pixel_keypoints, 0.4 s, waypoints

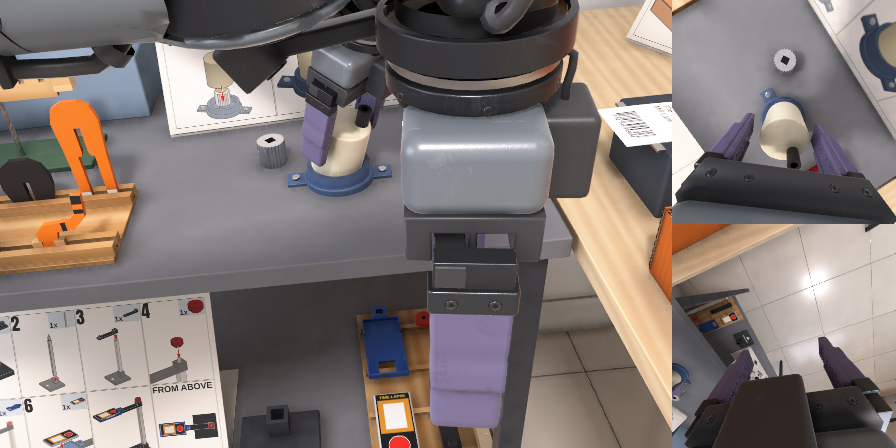R 61 43 317, 8 80 60, -12 60 -79, 94. L 6 -100 710, -17 65 74, 62 -52 59, 80. Base. Camera 409, -8 -80 -60

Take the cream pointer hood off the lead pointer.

R634293500 L523234512530342510475403511
